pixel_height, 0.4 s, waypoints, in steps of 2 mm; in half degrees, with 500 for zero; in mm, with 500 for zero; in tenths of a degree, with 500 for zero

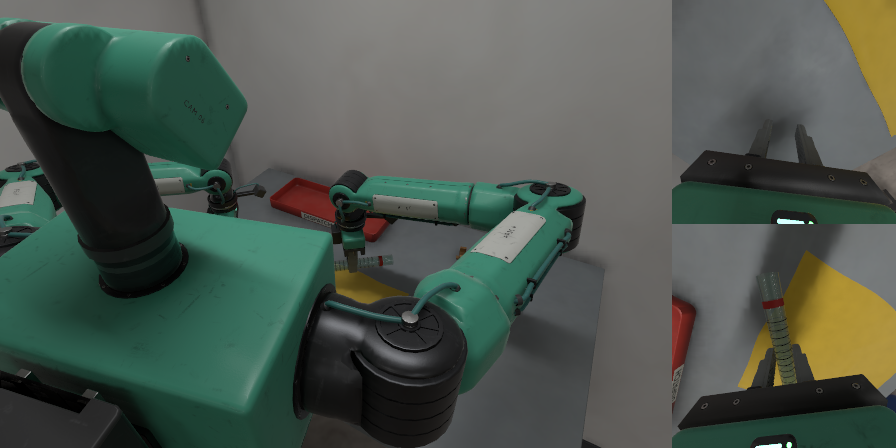R 10 675 705, 0 100 0, 11 0 -99, 25. L -297 679 797, 0 100 0, 14 0 -99, 34. Base. Camera 1627, -3 62 79, 100 4 0

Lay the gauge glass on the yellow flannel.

R311272468500495501495 L233243474
